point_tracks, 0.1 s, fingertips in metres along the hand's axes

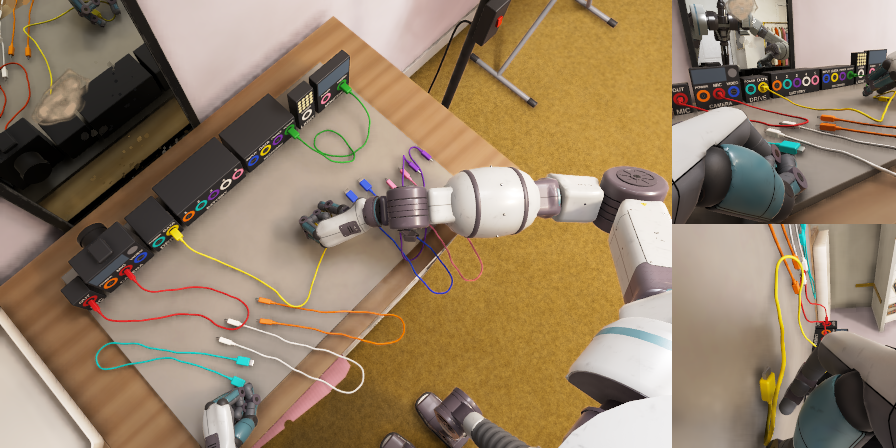R -49 -24 1123, -50 -35 79, -77 60 -23, 16, tips 21 33 153, 23 84 155, 9 55 93. L -188 372 1037, 30 -21 93, 53 85 2, 0, tips 47 -80 126, 30 -54 80, 7 -50 80. Base. Camera 1095, 0 -31 -95
0: (340.4, 231.6, 1.028)
1: (320.0, 208.2, 1.127)
2: (307.9, 217.5, 1.119)
3 thumb: (0.021, 0.033, 0.153)
4 index: (0.023, 0.084, 0.155)
5 middle: (0.009, 0.055, 0.093)
10: (218.6, 429.6, 0.925)
11: (250.2, 399.6, 1.037)
12: (245.2, 391.8, 1.037)
13 thumb: (0.047, -0.080, 0.126)
14 index: (0.030, -0.054, 0.080)
15 middle: (0.007, -0.050, 0.080)
base: (0.000, 0.000, 0.000)

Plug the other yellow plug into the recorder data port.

0: (339.6, 232.8, 1.037)
1: (319.4, 209.5, 1.136)
2: (307.4, 218.7, 1.127)
3 thumb: (0.021, 0.032, 0.153)
4 index: (0.023, 0.085, 0.155)
10: (219.1, 429.4, 0.936)
11: (250.7, 399.3, 1.048)
12: (245.8, 391.6, 1.047)
13 thumb: (0.041, -0.081, 0.126)
15 middle: (0.008, -0.049, 0.082)
